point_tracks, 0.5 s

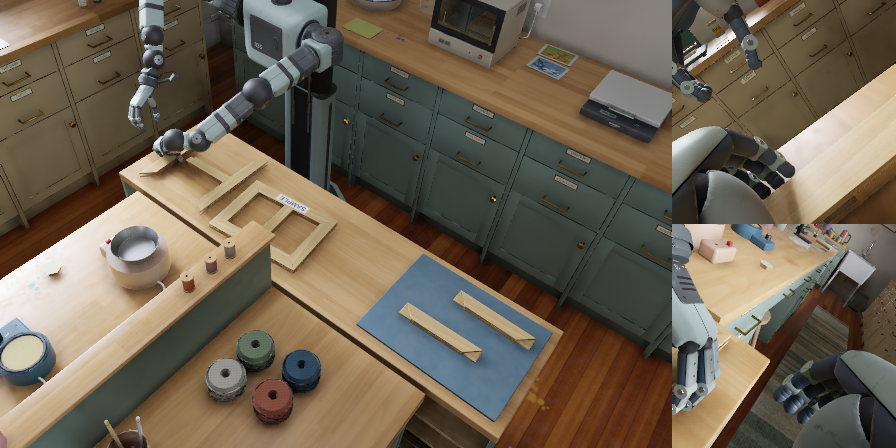R -609 -330 1919, 15 84 52, -62 49 -61, 46, tips 12 10 104, 17 68 105, 4 69 105, -10 69 102. L -533 -225 1926, 6 44 89, 80 52 -31, 51, tips 13 -5 104, 17 -68 105, 3 -68 105, -11 -70 102. Base. Camera 1303, 6 -68 -73
0: (136.2, 86.2, 1.856)
1: (156.3, 117.9, 1.939)
2: (139.8, 125.6, 1.899)
3: (0.012, 0.010, 0.104)
4: (0.017, 0.068, 0.105)
5: (0.004, 0.069, 0.105)
6: (-0.010, 0.069, 0.102)
10: (160.0, 132.8, 1.819)
11: (179.8, 159.3, 1.915)
12: (164.4, 148.9, 1.937)
13: (0.013, -0.005, 0.104)
14: (0.017, -0.068, 0.105)
15: (0.003, -0.068, 0.105)
16: (-0.011, -0.070, 0.102)
base: (0.000, 0.000, 0.000)

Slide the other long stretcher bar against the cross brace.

0: (136.2, 86.2, 1.856)
1: (156.3, 117.8, 1.939)
2: (139.7, 125.6, 1.899)
6: (-0.010, 0.068, 0.102)
10: (158.4, 134.3, 1.813)
11: (177.5, 160.4, 1.911)
12: (163.6, 150.9, 1.931)
13: (0.012, -0.011, 0.104)
14: (0.017, -0.065, 0.105)
15: (0.003, -0.065, 0.105)
16: (-0.011, -0.066, 0.102)
